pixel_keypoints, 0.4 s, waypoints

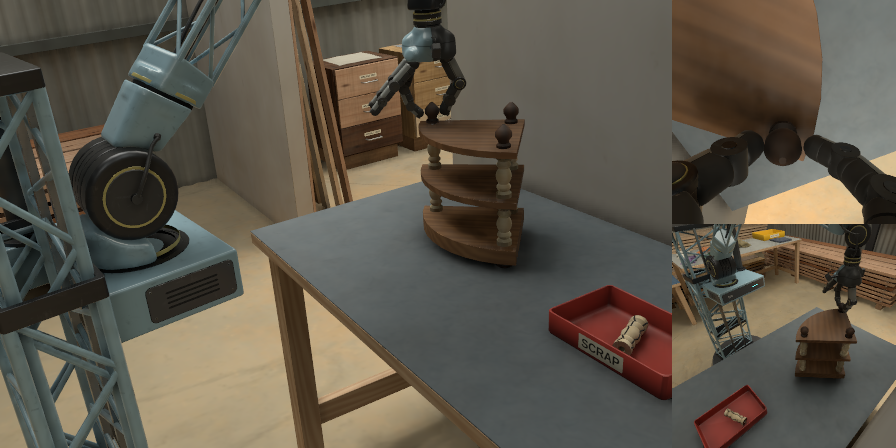R 210 -258 1541, 10 91 39, -100 9 4, 34, tips 0 -29 176, 30 125 157, 0 27 178, -30 125 157. Base. Camera 684, -10 -91 -39

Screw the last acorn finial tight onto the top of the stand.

R591242500601323500587325500t500503500i500500500m500492499r500499501 B500500500
